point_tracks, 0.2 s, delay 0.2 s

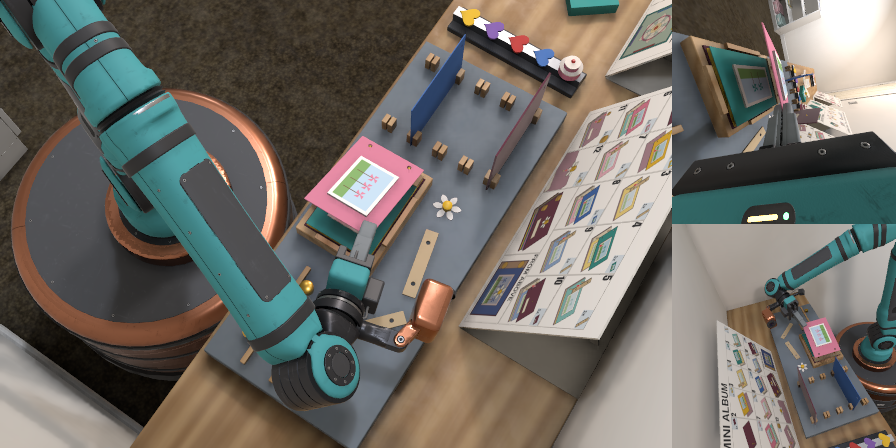R 42 12 1080, 30 -74 61, 12 -60 -79, 0. Base. Camera 1140, -5 -37 -93
0: (340.2, 301.9, 1.007)
1: (364.9, 236.1, 1.088)
2: (367.2, 227.3, 1.072)
base: (0.000, 0.000, 0.000)

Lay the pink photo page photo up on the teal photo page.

0: (341.0, 304.1, 1.018)
1: (365.3, 238.7, 1.098)
2: (367.5, 230.1, 1.082)
